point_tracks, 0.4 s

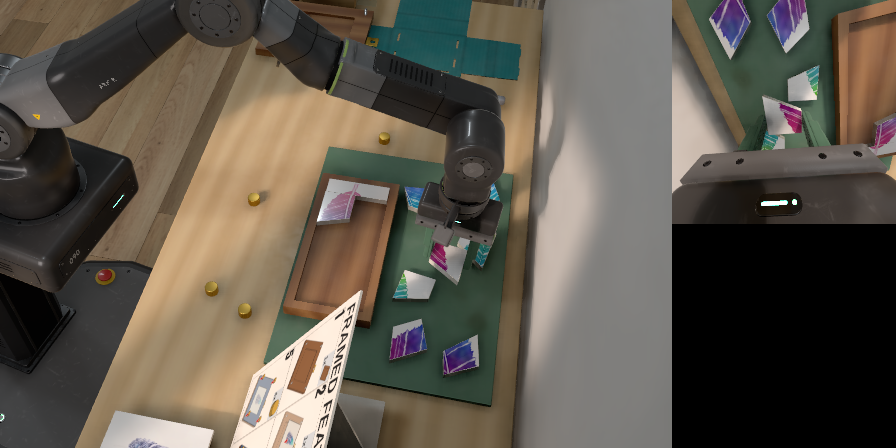R 169 45 1211, -4 63 78, -94 -29 18, 50. Base. Camera 1039, 0 -63 -77
0: (460.7, 201.3, 1.117)
1: (470.6, 260.1, 1.204)
2: (425.2, 246.4, 1.217)
base: (0.000, 0.000, 0.000)

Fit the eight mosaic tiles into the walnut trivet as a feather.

0: (412.2, 161.2, 1.165)
1: (416.7, 218.1, 1.258)
2: (376.2, 206.5, 1.261)
